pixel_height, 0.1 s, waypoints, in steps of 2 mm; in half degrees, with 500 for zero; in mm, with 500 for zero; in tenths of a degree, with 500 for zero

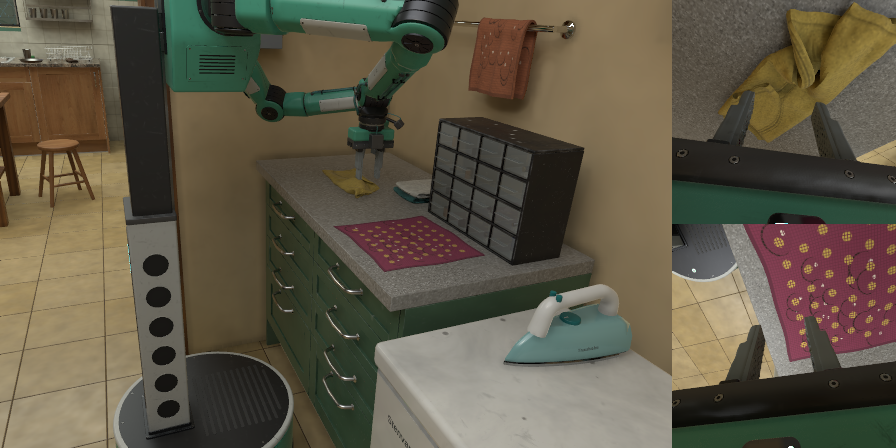R 102 385 1302, 0 100 0, 94 0 33, 40. L 133 445 1767, -11 97 22, -68 8 -73, 57. Base. Camera 1485, 2 38 93, 100 -5 0

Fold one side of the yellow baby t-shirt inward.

R367173550 L370157511492476492494 B500500500
